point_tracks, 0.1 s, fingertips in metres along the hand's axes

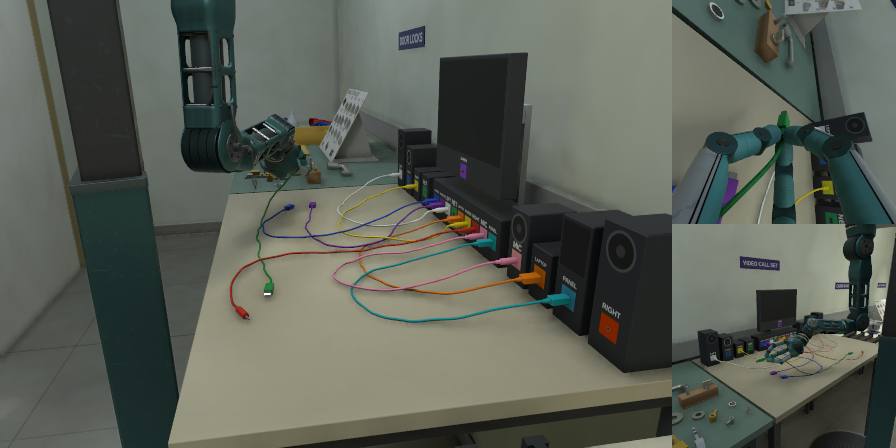R -91 -157 1345, 43 8 90, 82 -45 -35, 3, tips 0 -12 152, 7 4 153, -8 4 153. Base. Camera 1210, -3 -95 -30
0: (278.3, 156.7, 1.237)
1: (298.4, 167.6, 1.349)
2: (305.1, 163.5, 1.341)
3 thumb: (0.000, -0.012, 0.152)
4 index: (0.007, 0.004, 0.153)
5 middle: (-0.008, 0.004, 0.153)
base: (0.000, 0.000, 0.000)

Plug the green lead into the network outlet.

0: (285.0, 159.7, 1.233)
1: (310.5, 169.5, 1.337)
2: (316.3, 165.8, 1.327)
3 thumb: (0.000, -0.011, 0.151)
4 index: (0.006, 0.004, 0.152)
5 middle: (-0.007, 0.004, 0.152)
